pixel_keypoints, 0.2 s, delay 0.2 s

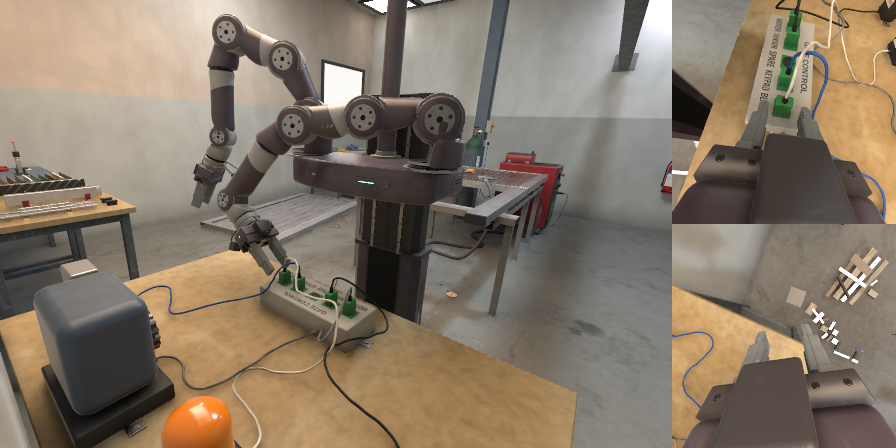R -436 -74 1037, -43 85 31, 10 -30 95, 48. L -147 104 803, 59 75 -29, -63 21 -74, 44. Base. Camera 436, 3 -95 -30

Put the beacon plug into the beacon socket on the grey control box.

R377414500 L409468493419527479447513505 B500500500
